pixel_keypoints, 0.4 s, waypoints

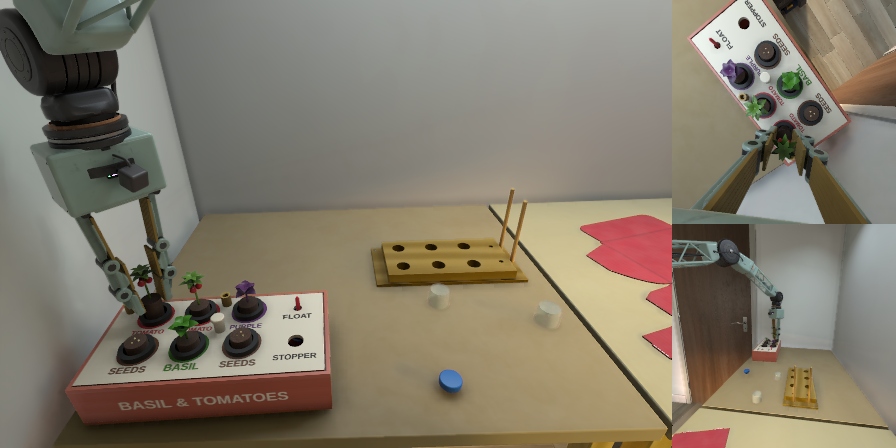R -292 104 577, 4 88 48, -67 38 -63, 33. Base. Camera 487, -4 -87 -48

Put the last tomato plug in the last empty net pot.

R292514517331601512300624519 B500500500
